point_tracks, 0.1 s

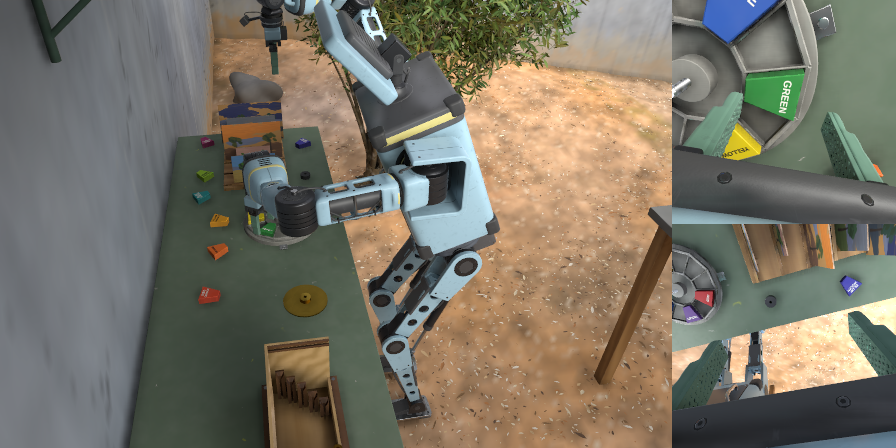R -196 -515 1776, 1 80 61, -11 -60 79, 110. L -218 -4 1678, 0 79 61, -42 56 -72, 73. Base. Camera 1071, -1 -80 -61
0: (270.9, 24.4, 1.703)
1: (274.3, 70.1, 1.724)
2: (273.3, 55.0, 1.827)
10: (259.5, 189.0, 1.605)
11: (254.9, 230.4, 1.645)
12: (270.7, 213.5, 1.711)
base: (0.000, 0.000, 0.000)

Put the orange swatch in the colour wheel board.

0: (270.7, 24.5, 1.703)
1: (274.1, 70.2, 1.724)
2: (273.1, 55.1, 1.827)
10: (241.9, 192.9, 1.583)
11: (235.0, 234.2, 1.625)
12: (257.0, 217.9, 1.687)
